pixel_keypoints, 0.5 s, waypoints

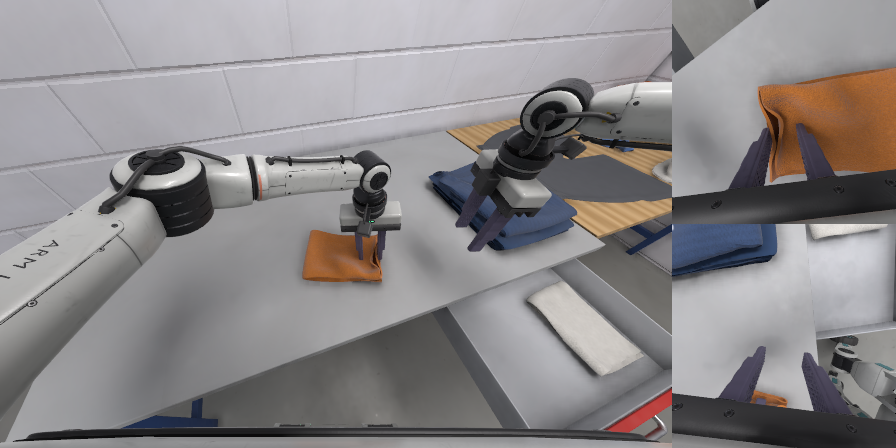R 289 22 487, 0 67 74, 3 74 -67, 56. L 91 79 596, 12 67 73, -99 4 13, 38. Base. Head 0 48. Camera 1329, 0 -67 -74

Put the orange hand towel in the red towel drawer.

R661449501 L545489465530536473556537466 B500500500
